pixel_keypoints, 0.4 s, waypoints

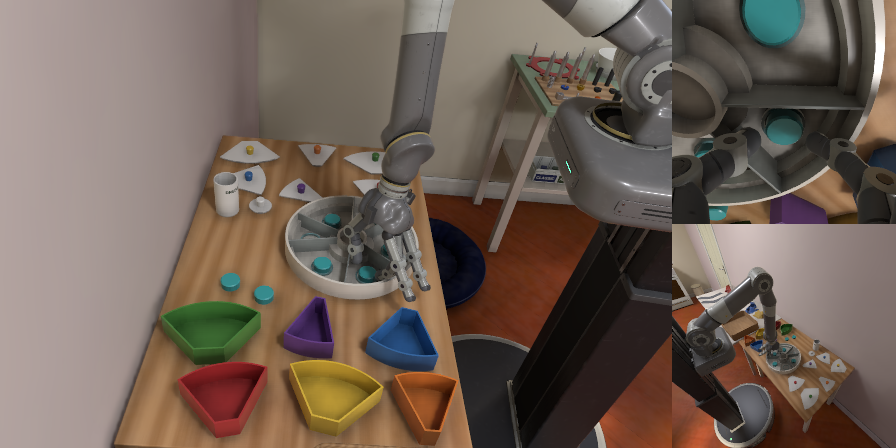R 72 84 1092, -22 84 49, 73 47 -49, 42, tips 0 -34 176, 30 121 160, 0 32 178, -30 123 158. Camera 812, 9 -76 -65

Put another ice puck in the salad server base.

R548481494523543493543563496t500499500i500505496m500500500r500502499
